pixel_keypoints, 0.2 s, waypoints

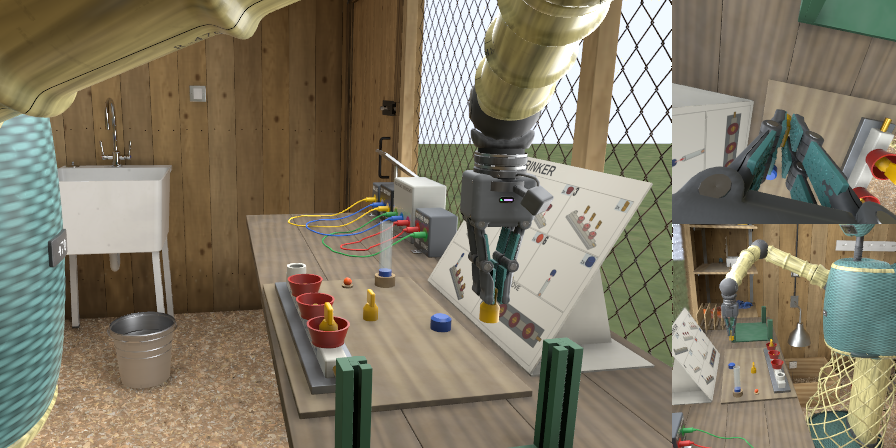R 201 79 772, -1 98 22, -99 1 -11, 7. Base. Camera 374, 1 -98 -21

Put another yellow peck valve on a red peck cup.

R638450518637582520625585513 B500500500
